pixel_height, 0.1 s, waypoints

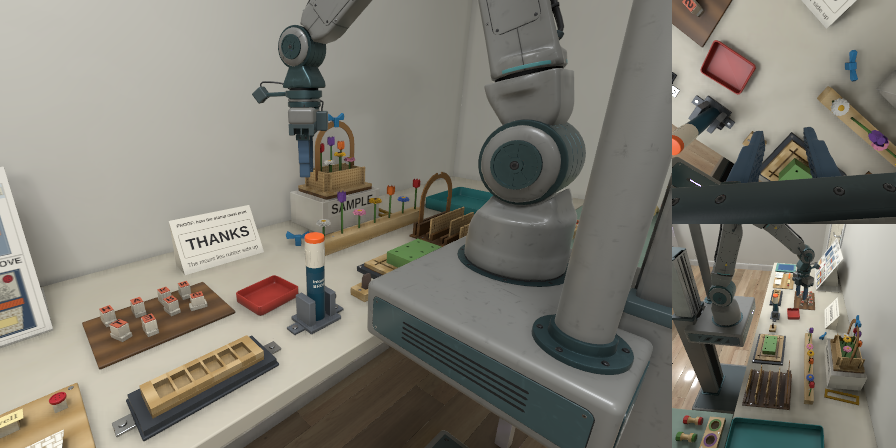R -61 144 731, 0 100 1, 5 -1 100, 40. Base. Camera 385, 0 34 94, 100 0 0

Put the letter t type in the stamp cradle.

R265177233500468500500 B500500500
